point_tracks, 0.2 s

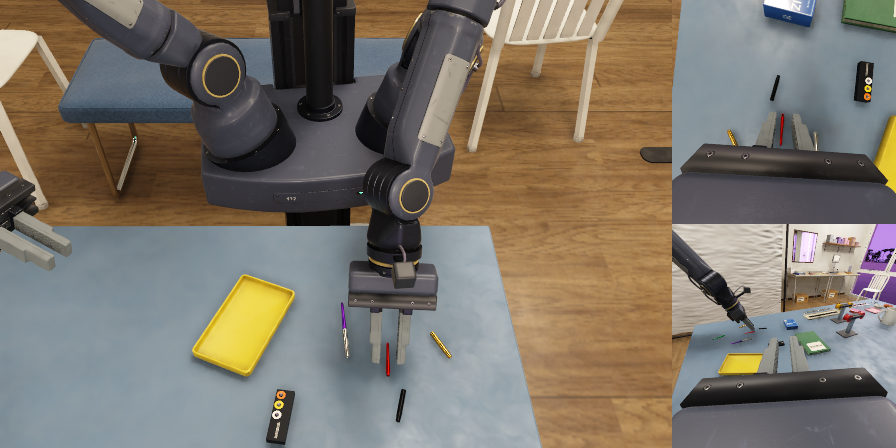R -323 32 706, 89 43 -17, -41 56 -72, 16. L 70 171 824, -3 96 29, -100 -4 4, 22. Camera 750, 0 -69 -72
0: (-31.7, 205.9, 0.726)
1: (62.6, 241.7, 0.719)
2: (39.3, 260.5, 0.693)
10: (392.2, 266.8, 0.790)
11: (371.7, 350.8, 0.825)
12: (403.2, 352.3, 0.823)

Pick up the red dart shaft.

0: (-31.7, 205.8, 0.726)
1: (62.7, 241.6, 0.719)
2: (39.4, 260.4, 0.693)
10: (391.9, 268.9, 0.792)
11: (371.3, 352.4, 0.827)
12: (402.7, 354.0, 0.826)
